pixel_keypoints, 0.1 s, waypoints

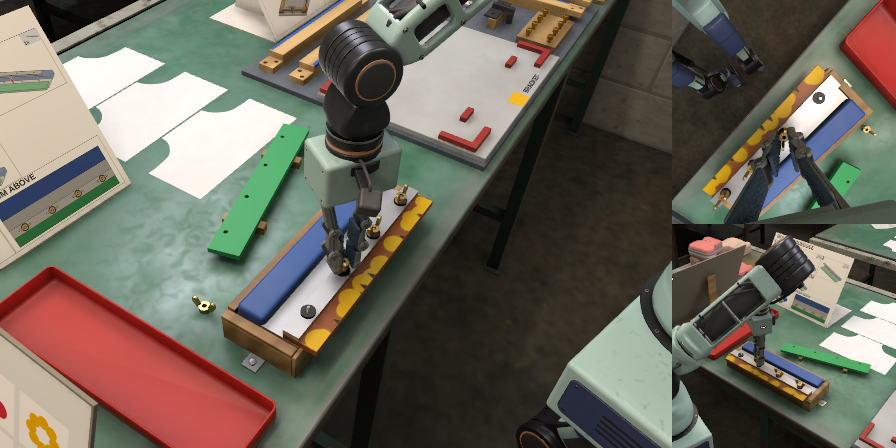R 11 40 817, -5 71 70, -90 28 -34, 14. Base. Camera 1520, 5 -71 -70

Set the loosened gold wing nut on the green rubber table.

R513442501514541498501548503 B500500500
